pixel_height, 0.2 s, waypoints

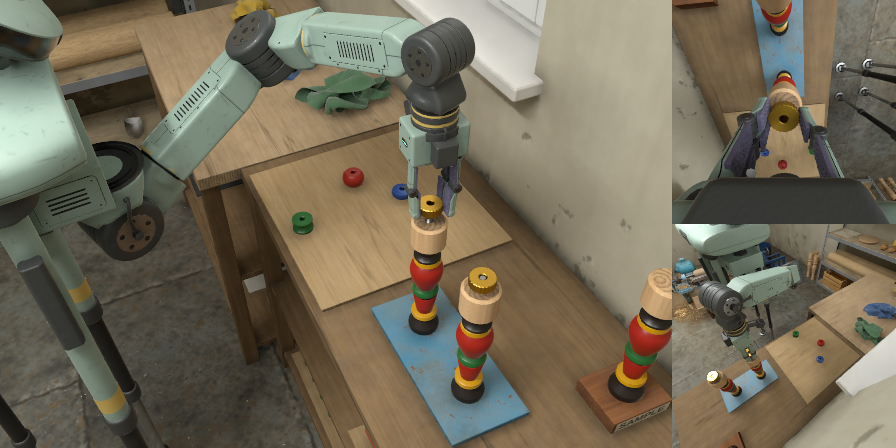R 103 649 734, 0 100 0, -96 0 -29, 36. Base. Camera 953, -4 68 73, 100 6 0

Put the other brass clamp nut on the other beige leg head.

R429204300500500500491 B500500500
